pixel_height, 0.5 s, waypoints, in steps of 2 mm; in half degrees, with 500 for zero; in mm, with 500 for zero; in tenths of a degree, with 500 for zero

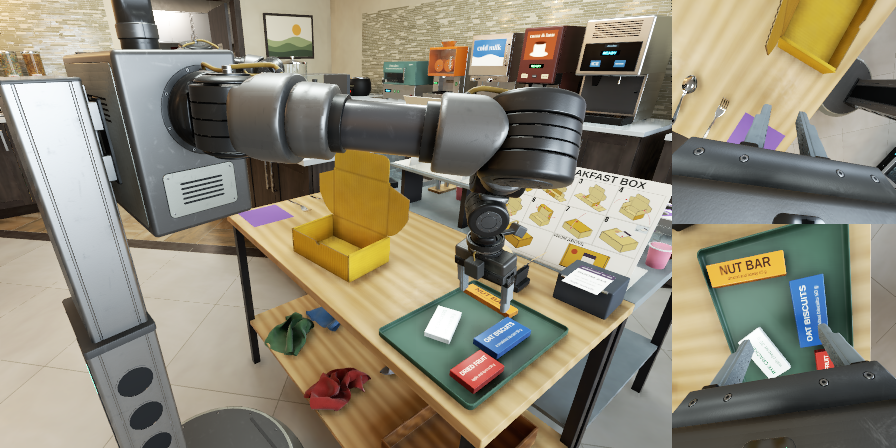R 310 467 661, 16 98 12, 59 0 -81, 88. L -156 305 1231, 17 97 -17, -54 -5 -84, 34. Base. Camera 1349, -1 41 91, 100 2 0

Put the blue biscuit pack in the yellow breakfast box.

R504306438498502502500 L291158521 B500500500
